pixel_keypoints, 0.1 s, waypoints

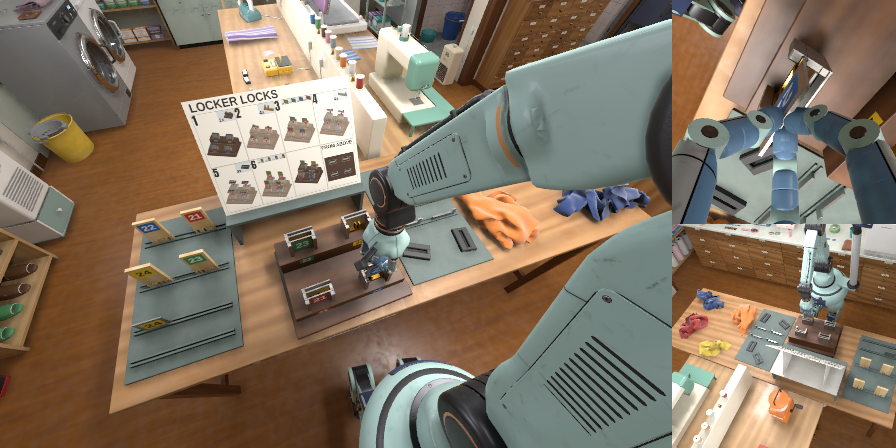R 107 91 602, 3 60 80, -35 -74 58, 0, tips 0 -9 147, 7 5 145, -6 5 145. Base. Camera 715, 0 -56 -83

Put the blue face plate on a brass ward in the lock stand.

R548521539543564537540558529t500513492i495492495m505492495 B500500500
